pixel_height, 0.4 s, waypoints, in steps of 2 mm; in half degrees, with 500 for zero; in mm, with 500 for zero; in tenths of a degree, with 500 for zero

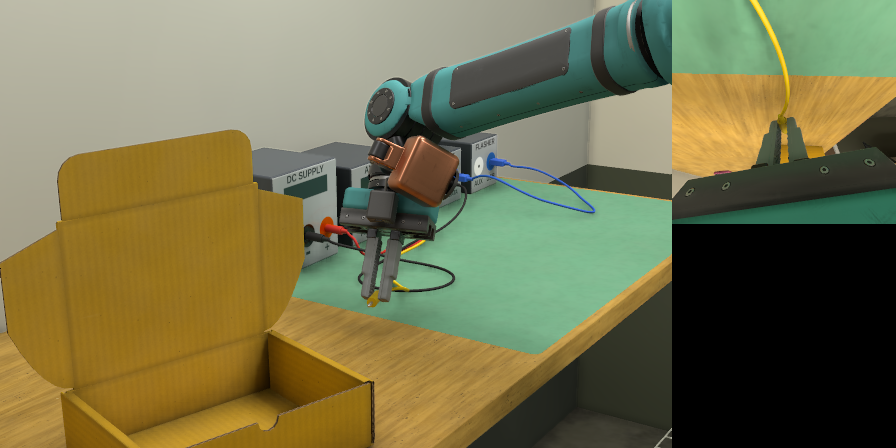R 39 435 1197, -20 85 -49, 94 2 -34, 10. Base. Camera 1340, -1 28 96, 100 2 0

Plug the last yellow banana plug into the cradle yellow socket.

R421224477504547506490 B500500501
